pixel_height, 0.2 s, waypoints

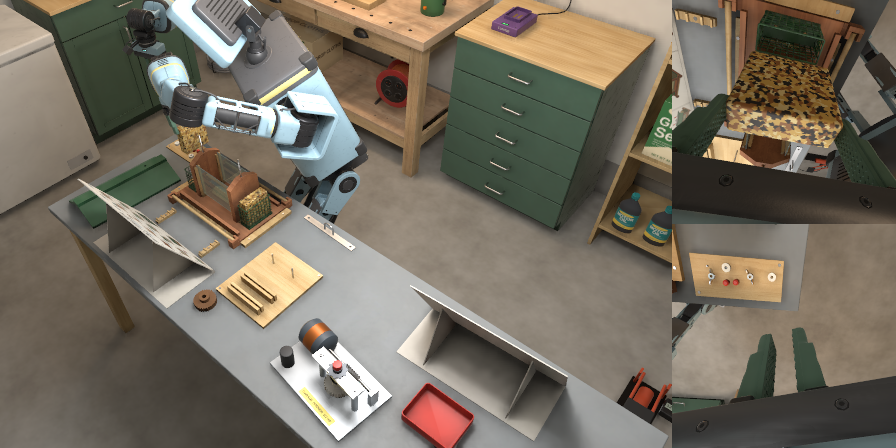R -696 1123 1888, 0 100 0, -91 0 41, 17. L -532 1155 1615, 19 97 -18, 68 0 73, 98. Base. Camera 1440, -2 72 70, 100 3 0

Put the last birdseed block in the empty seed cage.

R155072317 L190132245500500500489 B500500500
